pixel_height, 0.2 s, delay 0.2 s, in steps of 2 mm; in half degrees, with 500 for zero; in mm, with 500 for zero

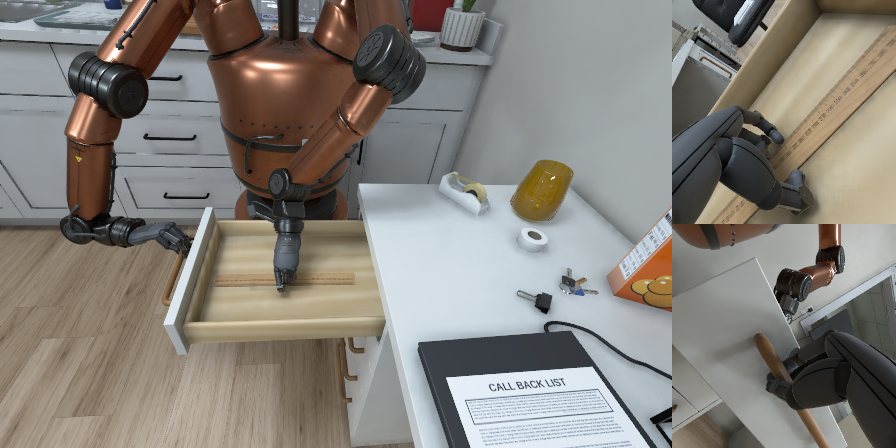R -298 542 515, 71 68 -19, 70 -72 6, 0, tips 12 35 103, 17 41 104, 2 40 105, -11 49 101. L -82 577 474, -2 100 0, -7 -1 100, 23, tips 13 -15 91, 14 -62 91, 5 -38 53, -9 -36 47. Camera 1179, 4 65 76, 100 -7 0

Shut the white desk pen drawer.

R186250320500500500501t505525487i499486493m502493495r500496498 L282272314500500500506t499504500i499494500m500501508r500502507
